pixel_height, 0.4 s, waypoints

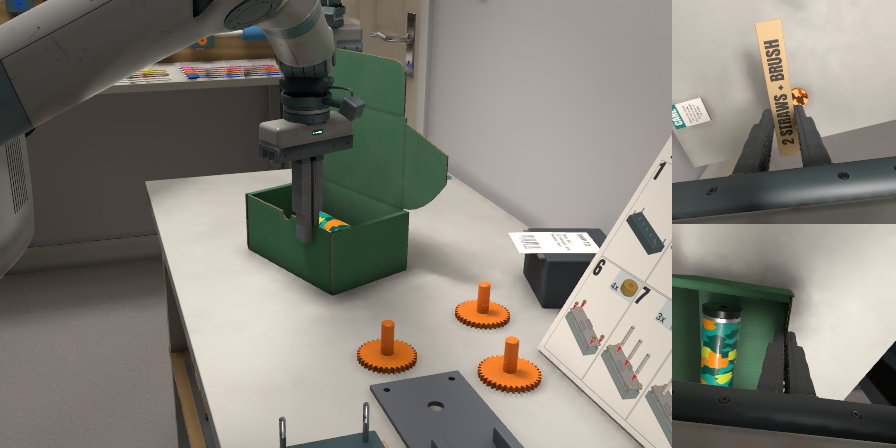R -38 421 1062, 0 100 -1, -78 0 -63, 3. L -17 353 1518, 0 100 0, -98 0 -18, 27. Base. Camera 501, 0 36 93, 100 -1 0

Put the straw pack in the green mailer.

R314222080500532500497 L325112148500500500497 B500500500
